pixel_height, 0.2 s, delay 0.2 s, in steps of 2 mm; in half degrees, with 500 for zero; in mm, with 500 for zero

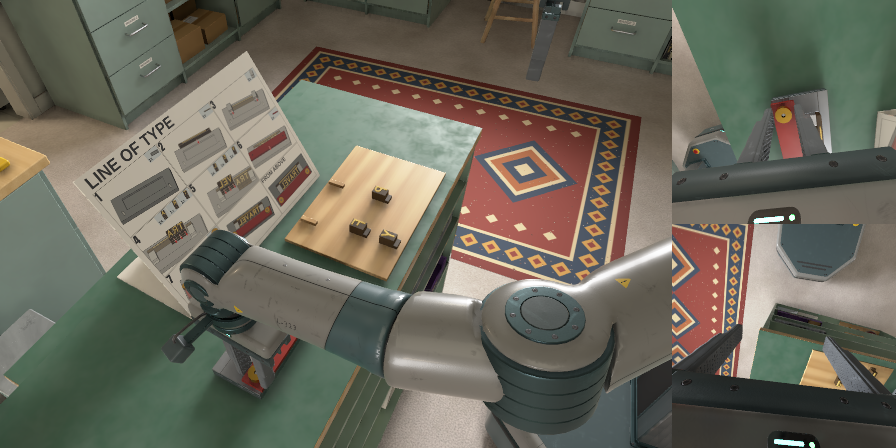R 375 509 887, 0 100 0, -37 0 -93, 128. L -144 708 342, 0 100 1, -86 0 52, 33. Camera 1604, -2 74 67, 100 3 0

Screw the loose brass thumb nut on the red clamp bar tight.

R537054547500500500500 L255370448500379500500
